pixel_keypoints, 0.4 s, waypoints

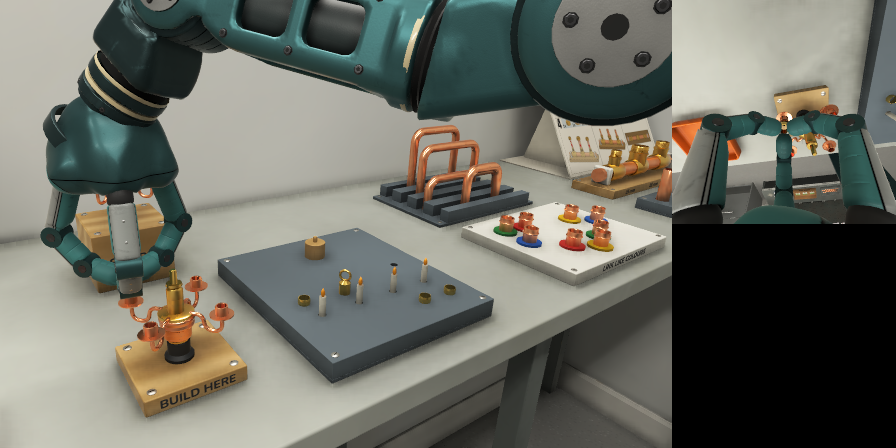R -180 53 445, -4 93 36, 100 7 -7, 9, tips 0 -12 136, 11 6 136, -11 6 136. Camera 286, 4 -93 -36

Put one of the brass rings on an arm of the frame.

R278400507283600506305602507t500503499i497498497m503497497
